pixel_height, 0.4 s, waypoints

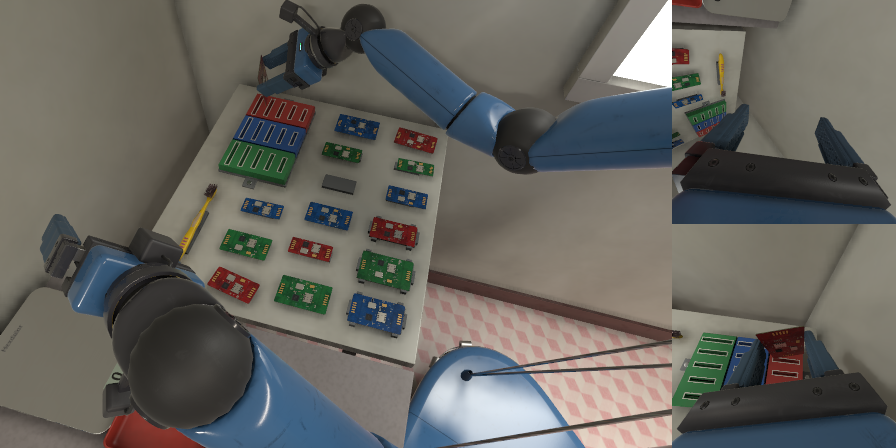R -102 535 689, -77 61 19, 4 -25 97, 55. L -210 387 211, -60 48 64, -68 -73 -9, 94. Base. Camera 653, 5 84 54, 100 -6 0

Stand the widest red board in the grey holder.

R259074102472522512492 L110247266 B500500500
